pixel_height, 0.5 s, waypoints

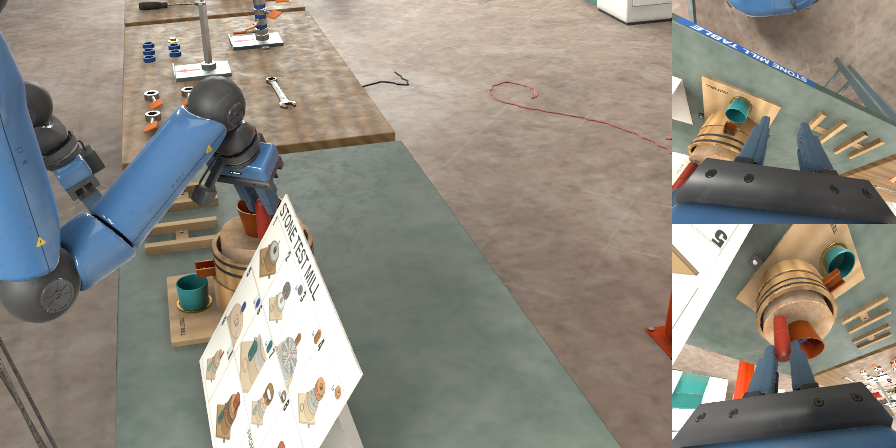R -134 595 1187, 17 88 45, -93 -1 37, 21. L -405 651 1267, 33 93 16, -45 0 89, 40. Base. Camera 805, -2 47 88, 100 4 0

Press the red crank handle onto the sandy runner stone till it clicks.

R262207201500500501480 L104215154500500500500 B500500500
